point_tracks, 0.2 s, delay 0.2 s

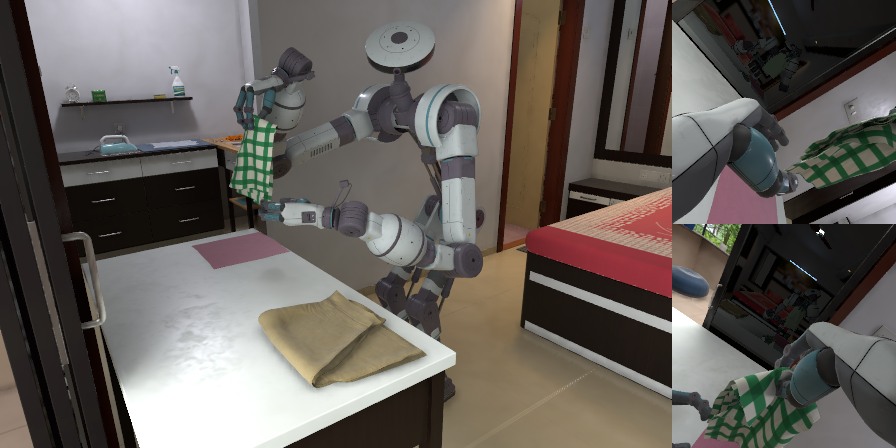R -254 -300 1411, -23 97 9, -75 -12 -65, 0, tips 23 48 152, 37 66 154, 6 69 154. L -185 -62 1413, -67 -24 70, 74 -22 64, 50, tips 21 -23 154, 30 -93 155, 6 -93 155. Base. Camera 1394, -3 -95 -30
0: (259.6, 84.0, 1.400)
1: (253.7, 124.4, 1.417)
2: (247.9, 122.6, 1.404)
3: (0.023, 0.048, 0.152)
4: (0.037, 0.066, 0.154)
5: (0.006, 0.069, 0.154)
10: (298.5, 211.5, 1.329)
11: (283.3, 200.4, 1.435)
12: (264.3, 204.9, 1.391)
13: (0.021, -0.023, 0.154)
14: (0.030, -0.093, 0.155)
15: (0.006, -0.093, 0.155)
base: (0.000, 0.000, 0.000)

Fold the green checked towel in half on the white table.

0: (259.6, 83.9, 1.400)
1: (253.7, 124.3, 1.417)
2: (248.0, 122.6, 1.404)
3: (0.026, 0.080, 0.138)
4: (0.029, 0.047, 0.145)
5: (0.006, 0.058, 0.149)
10: (297.4, 211.4, 1.334)
11: (282.2, 200.2, 1.440)
12: (263.2, 204.7, 1.395)
